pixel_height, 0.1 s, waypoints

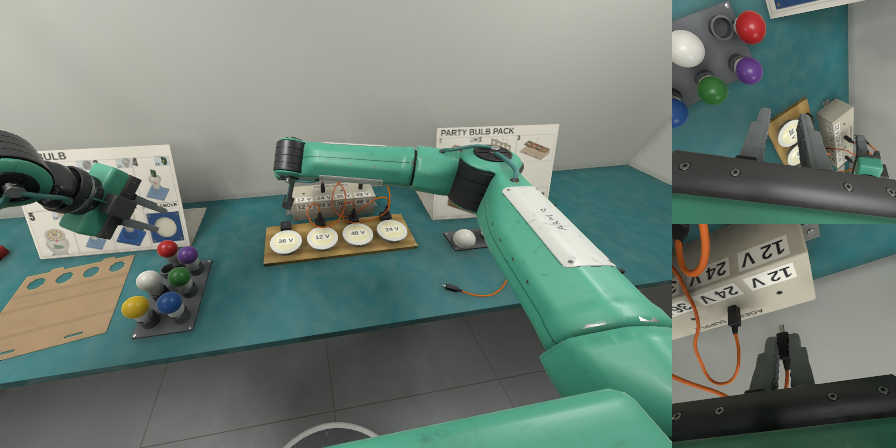R -101 390 628, -3 67 74, -100 -4 0, 11. L -364 321 364, 16 84 52, 31 -54 78, 28. Base. Camera 540, 0 68 74, 100 0 0

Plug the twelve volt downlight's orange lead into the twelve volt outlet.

R300180129508498496489 L154217219 B500500500
